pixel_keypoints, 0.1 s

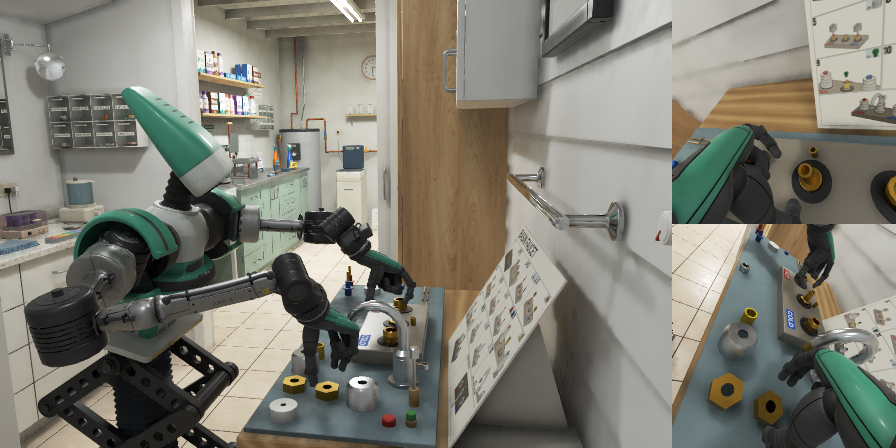R -17 256 960, 1 98 18, 57 -15 81, 58, tips 15 10 124, 23 83 125, 6 84 125, -10 40 66, -22 39 60. L 126 183 1235, 11 99 -6, -92 8 -39, 36, tips 15 -13 113, 15 -82 114, 6 -45 63, -10 -42 56, -22 -42 51. Base. Camera 470, -2 -99 -17

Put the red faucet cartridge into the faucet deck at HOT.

R488618501475730498503703503t500499500i500501500m500500501r500500499l500500500 L543526532535604536560600532t500500501i500499501m500500506r500502505l500502505 B500500500
